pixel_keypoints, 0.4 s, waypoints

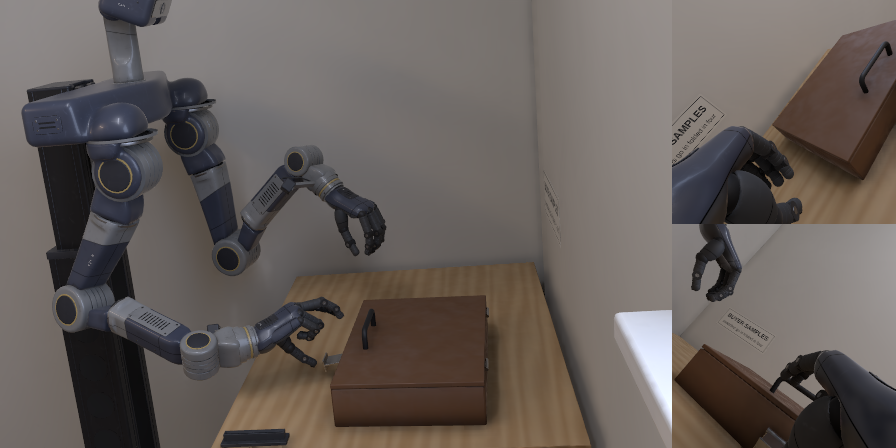R -25 212 1660, 82 40 40, 45 -89 -3, 88, tips 15 -5 124, 24 98 125, 6 98 125, -10 40 66, -21 39 59. L 56 53 1881, 23 96 15, -76 9 64, 20, tips 15 -29 124, 21 -65 125, 4 -64 125, -12 -65 121, -27 -67 109. Base. Camera 696, -10 -96 -25

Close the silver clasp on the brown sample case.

R437640501477714501504635501t500500500i500499500m500500500r500500499l500500499 L512455500517537501533535499t500501500i500500500l500500500 B500500500
